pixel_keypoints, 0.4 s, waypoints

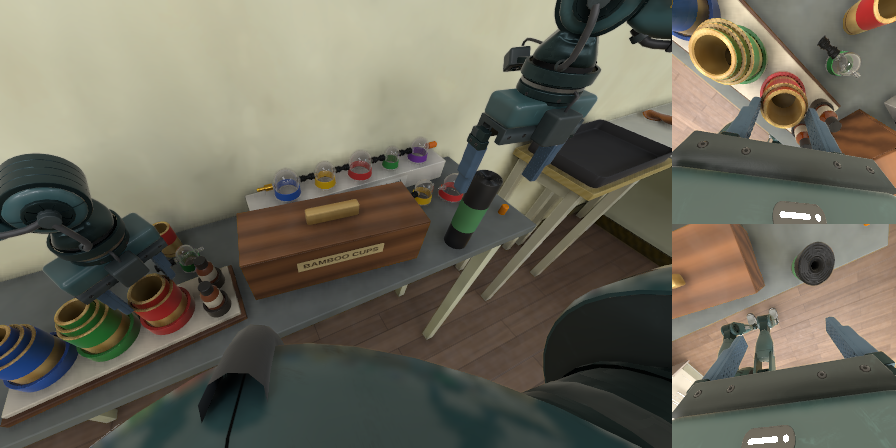R 243 -70 393, 0 68 73, 97 -18 17, 110. L -302 102 419, -8 63 77, 54 -62 57, 63. Base. Camera 494, 0 -68 -74

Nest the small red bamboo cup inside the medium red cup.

R707304500621439500696420500 L257517464330558473278618469 B499500500
